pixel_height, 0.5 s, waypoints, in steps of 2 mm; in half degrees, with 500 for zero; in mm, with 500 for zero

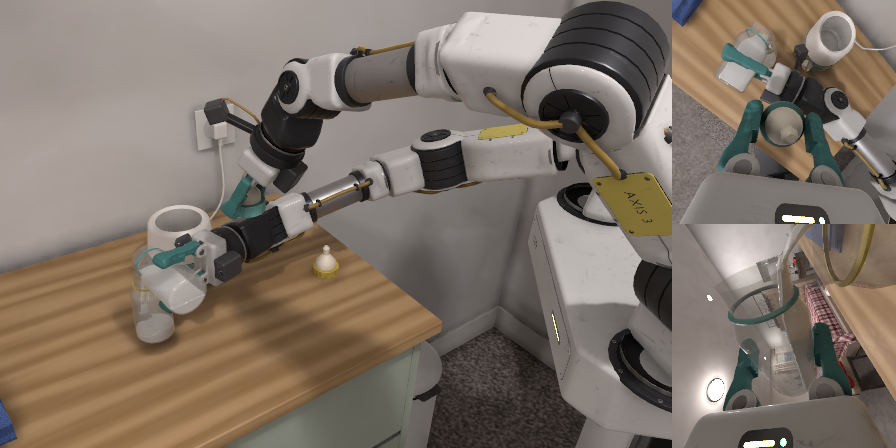R -207 506 652, -61 0 -80, 0 100 0, 60. L -104 395 699, -45 86 22, 43 0 90, 45. Camera 1531, 2 53 85, 100 -4 0

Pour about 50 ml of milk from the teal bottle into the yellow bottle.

R167281513500500500491 L244196568500500500490
